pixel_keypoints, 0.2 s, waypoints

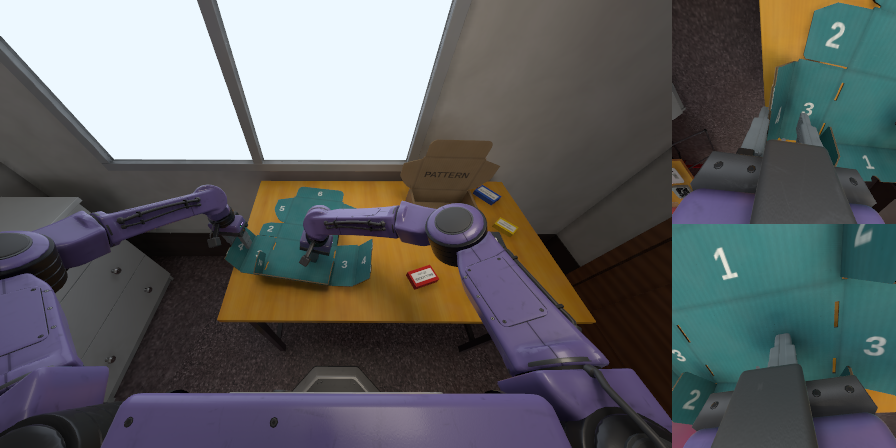R -75 116 776, -14 59 80, 98 21 1, 0. L -323 65 763, 8 62 78, 99 7 -15, 41. Base. Head 0 52. Camera 1456, 0 -62 -79

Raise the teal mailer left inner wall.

R480524514475550512480552512 L390494509409528511404528503 B500500500
